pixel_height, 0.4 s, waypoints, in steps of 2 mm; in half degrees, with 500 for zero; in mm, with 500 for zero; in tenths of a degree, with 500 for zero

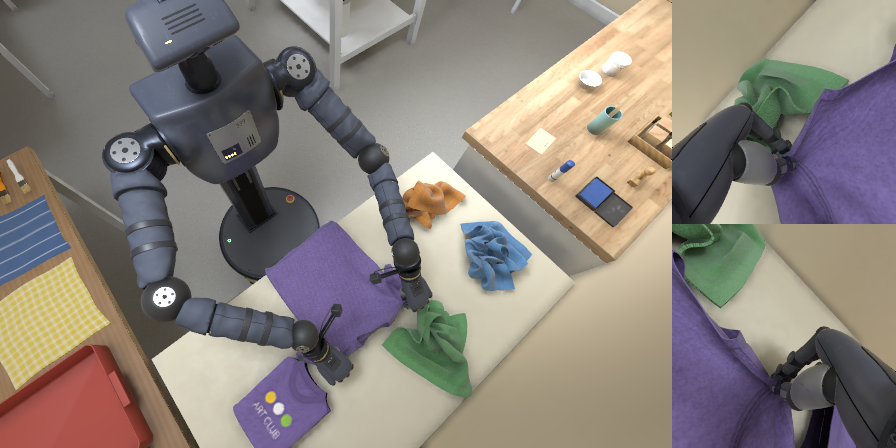R 27 997 -11, 0 100 0, 75 0 -66, 0, tips 16 40 125, 21 51 126, 7 50 127, -12 47 122, -28 49 109. L 234 998 158, 0 100 0, -48 0 88, 0, tips 15 -40 125, 21 -50 125, 8 -51 127, -12 -47 121, -28 -49 109. Base. Camera 1839, 2 92 38, 100 -2 0

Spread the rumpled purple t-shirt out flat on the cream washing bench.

R341365413500500500500t504537480i497477489m497488493l500500500 L408305412500499500500t506462479i497522489m497513493r500500500l500500500
